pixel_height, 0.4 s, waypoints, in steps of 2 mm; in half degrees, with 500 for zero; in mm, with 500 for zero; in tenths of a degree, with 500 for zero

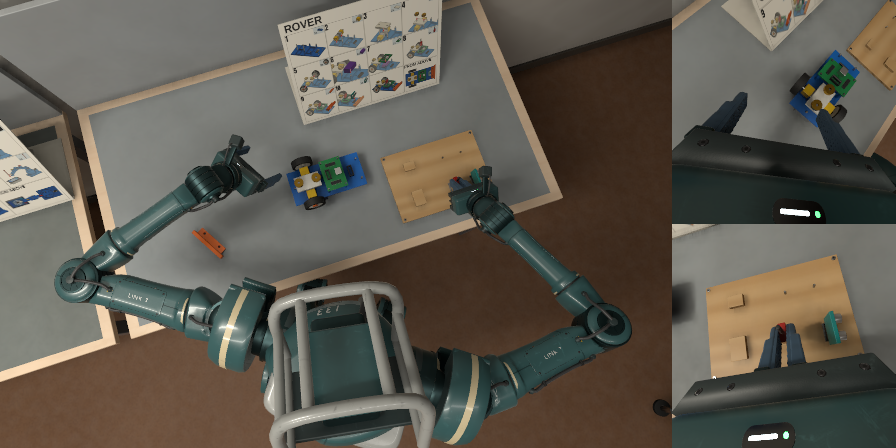R 328 1136 311, -20 77 61, 95 -1 31, 9. L -182 1034 330, 41 79 46, 74 0 -67, 97. Base. Camera 2008, 0 99 17, 100 0 0

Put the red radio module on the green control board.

R405176455500500500491 L260163486 B500500500
